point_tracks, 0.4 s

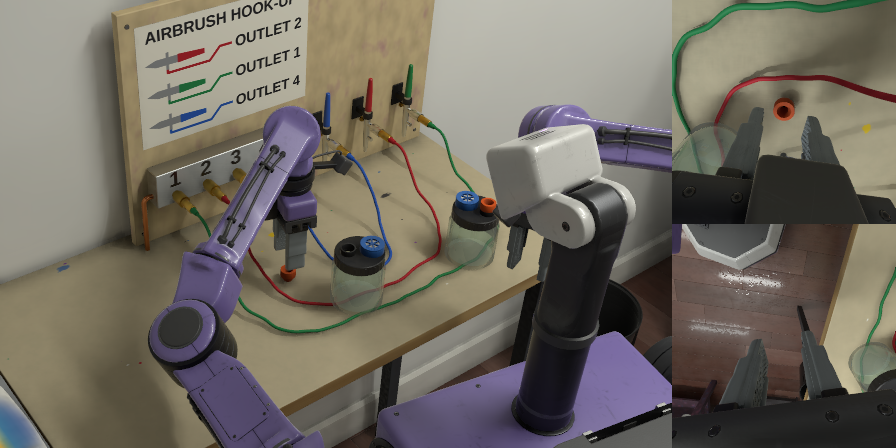R 269 54 1409, -4 79 61, -83 -37 42, 35. L -71 41 1539, -4 80 60, -38 -57 73, 40. Base. Camera 1023, 5 -79 -61
0: (543.5, 192.0, 1.336)
1: (547.1, 269.8, 1.397)
2: (511.1, 254.7, 1.420)
10: (289.4, 185.3, 1.467)
11: (281.3, 238.6, 1.561)
12: (295.1, 262.0, 1.518)
base: (0.000, 0.000, 0.000)

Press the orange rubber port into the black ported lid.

0: (543.5, 192.3, 1.336)
1: (547.1, 270.0, 1.397)
2: (511.1, 255.0, 1.420)
10: (289.3, 188.9, 1.470)
11: (280.9, 241.5, 1.564)
12: (294.7, 265.2, 1.521)
